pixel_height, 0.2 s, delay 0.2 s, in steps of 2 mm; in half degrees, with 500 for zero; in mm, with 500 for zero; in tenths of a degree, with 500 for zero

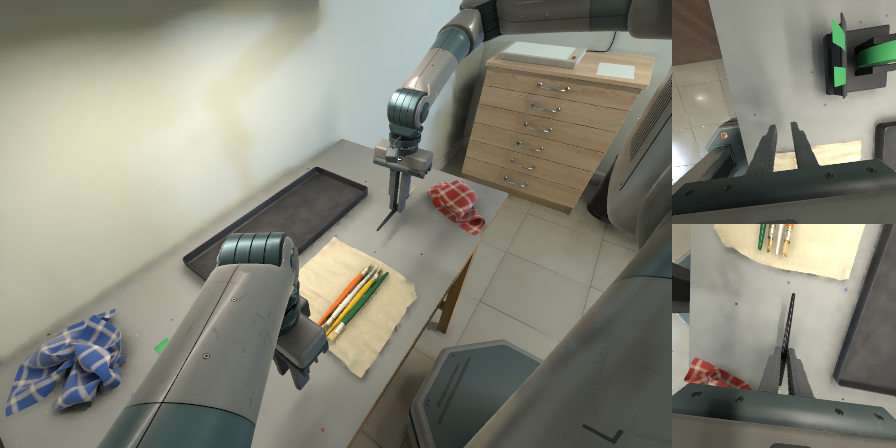R 135 541 658, -1 100 0, -82 -1 57, 12. L -93 515 219, 0 100 0, -79 0 61, 26. Base. Camera 1378, -3 67 74, 100 5 0

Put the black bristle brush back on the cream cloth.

R387226426500505500490 L292372431 B500500500
